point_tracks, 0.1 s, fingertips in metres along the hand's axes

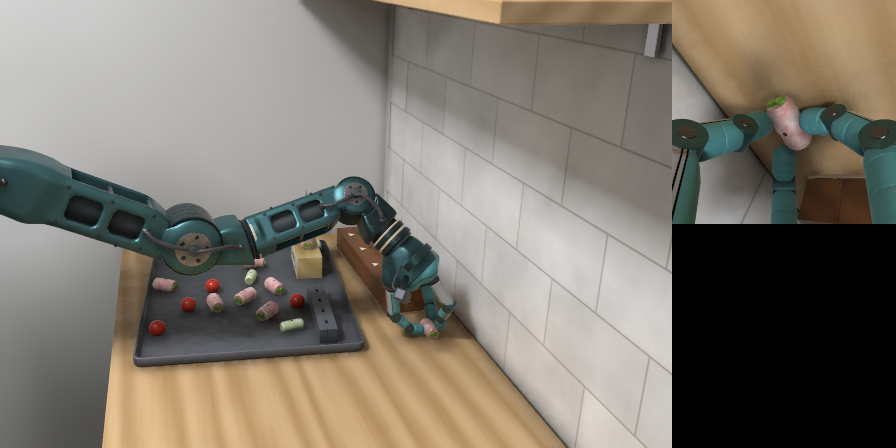R 157 161 1186, 35 84 43, -70 -7 71, 23, tips 0 -18 151, 19 11 152, -17 10 151. Base. Camera 587, 1 -94 -35
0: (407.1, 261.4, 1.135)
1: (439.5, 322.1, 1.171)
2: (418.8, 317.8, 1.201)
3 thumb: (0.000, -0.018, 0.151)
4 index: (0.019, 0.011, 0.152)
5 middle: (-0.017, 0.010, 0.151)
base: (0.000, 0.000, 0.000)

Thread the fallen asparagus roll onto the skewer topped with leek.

0: (407.3, 256.6, 1.132)
1: (435.9, 316.8, 1.174)
2: (422.8, 314.2, 1.193)
3 thumb: (0.000, -0.014, 0.149)
4 index: (0.009, 0.005, 0.147)
5 middle: (-0.010, 0.006, 0.147)
